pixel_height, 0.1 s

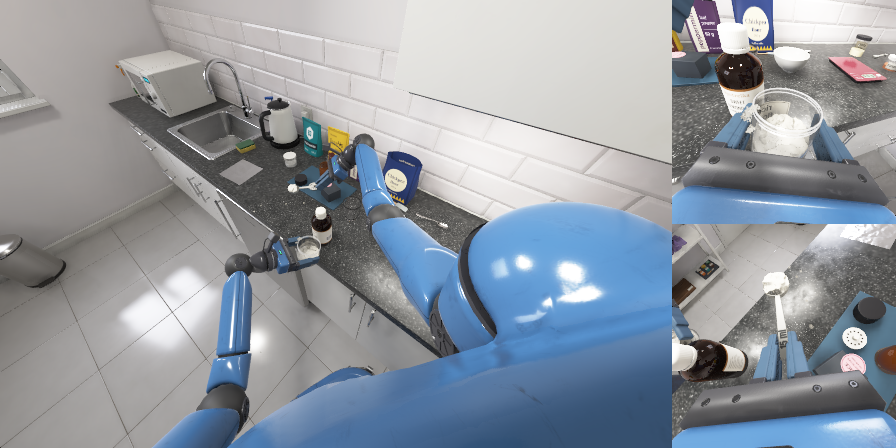R -62 570 677, -70 71 -8, -12 0 99, 13. L -88 633 418, 82 33 47, 47 8 -88, 77. Base. Head -29 50. Camera 724, 0 77 64, 100 0 0

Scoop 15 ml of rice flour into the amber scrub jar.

R319184153500500500487 L323252081499504493490 B500500500
